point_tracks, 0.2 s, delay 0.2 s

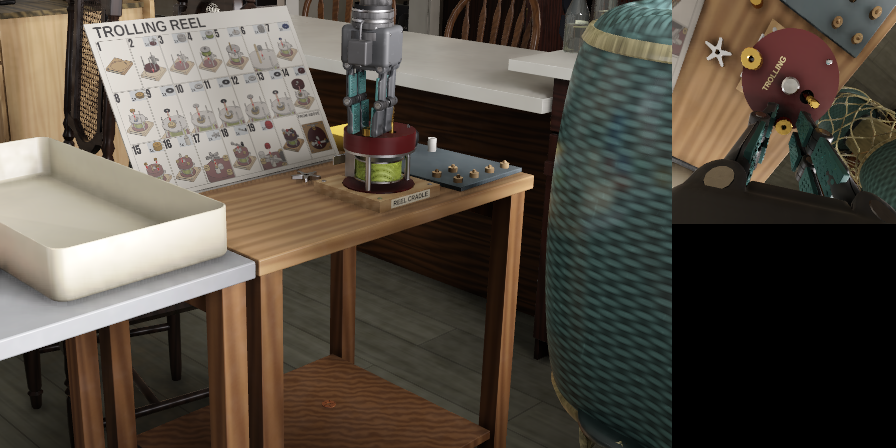R 52 -160 1511, -2 94 33, 87 18 -46, 27. Camera 473, 1 -95 -33
0: (371.0, 42.1, 1.471)
1: (355.4, 117.9, 1.522)
2: (382.1, 121.9, 1.500)

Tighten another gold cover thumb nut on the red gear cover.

0: (371.1, 42.3, 1.472)
1: (355.3, 121.3, 1.503)
2: (382.8, 119.0, 1.520)
